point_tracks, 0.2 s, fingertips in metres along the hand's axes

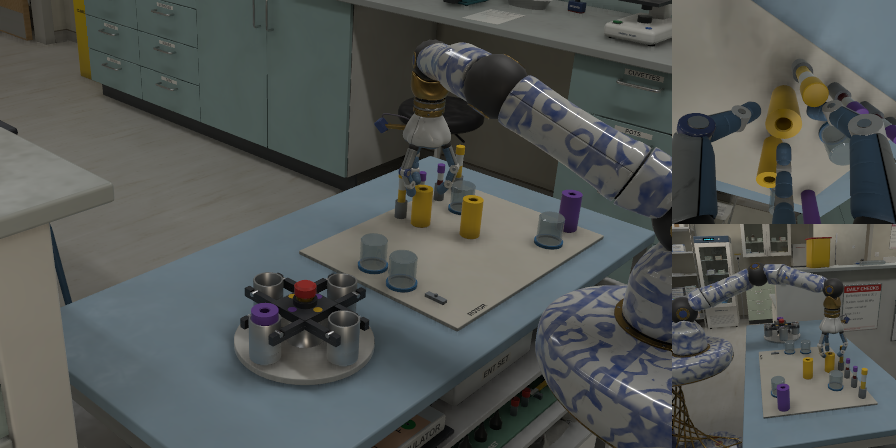R 172 -77 1702, -2 90 43, 69 -30 66, 54, tips 0 -35 146, 30 18 147, -30 17 147. Base. Camera 764, 3 -90 -44
0: (426.5, 126.2, 1.650)
1: (410.3, 188.9, 1.678)
2: (433.8, 178.9, 1.726)
3 thumb: (0.000, -0.035, 0.146)
4 index: (0.030, 0.018, 0.147)
5 middle: (-0.030, 0.017, 0.147)
base: (0.000, 0.000, 0.000)

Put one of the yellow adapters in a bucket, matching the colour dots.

0: (426.8, 128.5, 1.652)
1: (410.6, 191.0, 1.681)
2: (433.9, 180.9, 1.729)
4 index: (0.030, 0.017, 0.147)
5 middle: (-0.030, 0.018, 0.147)
